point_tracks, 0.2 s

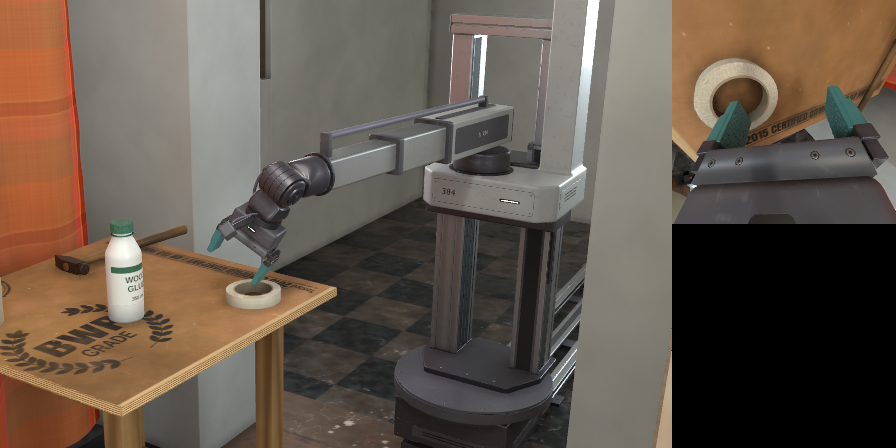R -187 69 1655, -49 77 42, -80 -58 14, 94. Camera 624, 2 -96 -29
0: (265.3, 210.2, 1.605)
1: (260.2, 277.1, 1.647)
2: (212.9, 241.5, 1.663)

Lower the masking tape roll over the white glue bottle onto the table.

0: (265.3, 217.4, 1.609)
1: (260.2, 283.9, 1.651)
2: (213.1, 248.4, 1.667)
